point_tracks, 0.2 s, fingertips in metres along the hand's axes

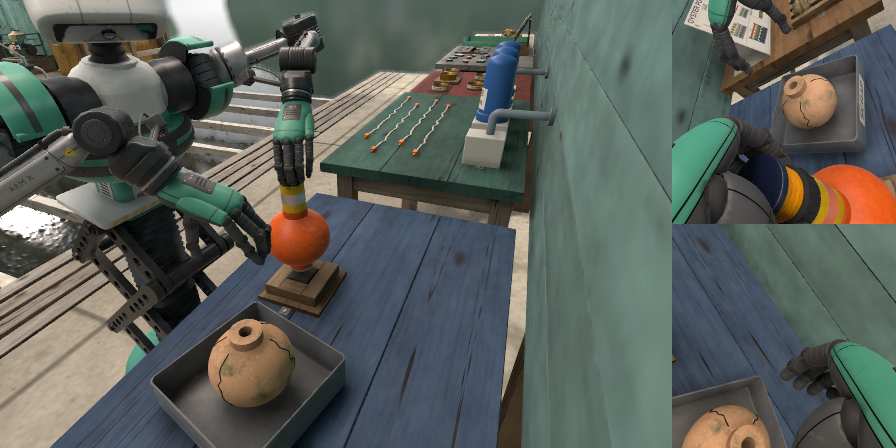R -159 39 561, 4 85 53, 100 -7 4, 80, tips 15 -1 124, 21 95 126, 3 94 126, -12 95 121, -27 94 107. L -93 -102 763, 4 84 54, 10 -54 84, 44, tips 15 -16 125, 21 -76 125, 4 -75 126, -13 -68 122, -28 -71 109. Base. Camera 1335, -3 -85 -53
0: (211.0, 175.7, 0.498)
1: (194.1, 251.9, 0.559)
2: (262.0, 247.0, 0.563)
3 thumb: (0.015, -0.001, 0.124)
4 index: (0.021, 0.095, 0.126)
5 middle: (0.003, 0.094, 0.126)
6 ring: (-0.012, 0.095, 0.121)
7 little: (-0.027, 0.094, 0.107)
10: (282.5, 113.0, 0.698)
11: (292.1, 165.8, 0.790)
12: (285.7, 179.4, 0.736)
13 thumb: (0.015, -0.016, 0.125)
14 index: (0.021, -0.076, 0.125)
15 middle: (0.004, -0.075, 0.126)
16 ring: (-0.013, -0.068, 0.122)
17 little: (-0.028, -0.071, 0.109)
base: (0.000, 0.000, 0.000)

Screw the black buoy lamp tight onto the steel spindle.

0: (210.9, 175.9, 0.498)
1: (194.0, 252.0, 0.559)
2: (261.9, 247.2, 0.563)
4 index: (0.021, 0.094, 0.126)
5 middle: (0.004, 0.094, 0.126)
6 ring: (-0.012, 0.094, 0.122)
7 little: (-0.028, 0.096, 0.107)
10: (283.2, 113.0, 0.699)
11: (296.8, 167.8, 0.781)
12: (281.4, 176.9, 0.747)
13 thumb: (0.015, -0.027, 0.123)
14 index: (0.021, -0.071, 0.124)
15 middle: (0.004, -0.072, 0.125)
17 little: (-0.027, -0.071, 0.109)
